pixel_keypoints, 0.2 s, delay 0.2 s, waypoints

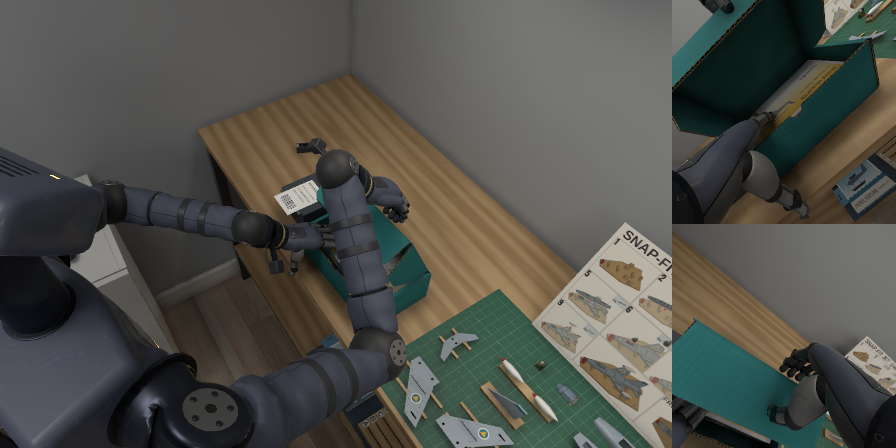R 82 -15 1038, 0 65 76, 85 -40 35, 50, tips 15 14 124, 21 79 126, 4 79 125, -13 80 121, -28 82 109. L -52 92 1198, 14 59 80, -91 40 -14, 96, tips 15 12 123, 27 -137 104, 14 -149 106, -19 -137 104, -37 -121 88. Base. Camera 1837, -1 -64 -76

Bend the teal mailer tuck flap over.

R542425502526497503551479501t500502500i500500500m500500500r500500500l500500500 L468513507455570504496543507t500485502i494530520m490554520r506532517l508510509 B500500499
